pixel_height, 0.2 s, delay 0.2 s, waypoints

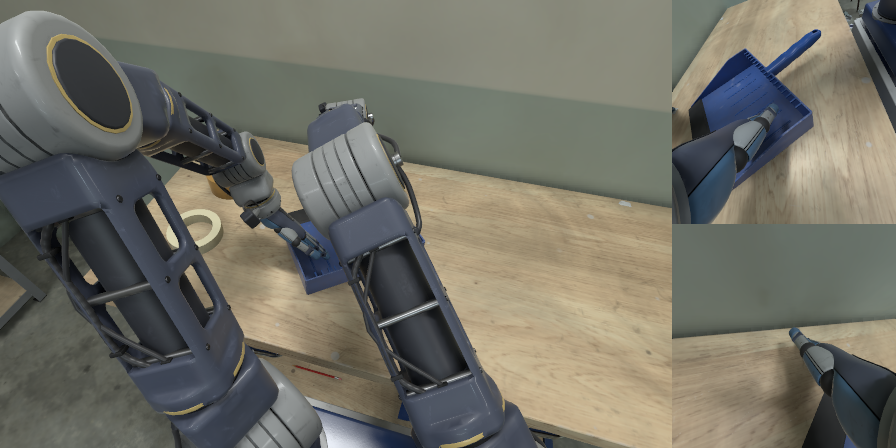R 24 564 680, -44 88 20, 84 32 44, 25, tips 47 87 63, 22 121 81, 4 128 86, -15 124 79. L -100 557 393, -22 87 -44, -88 -37 -30, 26, tips 46 -87 62, 22 -122 80, 3 -129 85, -15 -122 82. Camera 588, 0 75 66, 100 0 0

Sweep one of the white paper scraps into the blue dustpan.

R318171020499466501499t500500500i500501499m499499502r500493508 L281266028497499504498t501500500i501500499m496505504r494506505
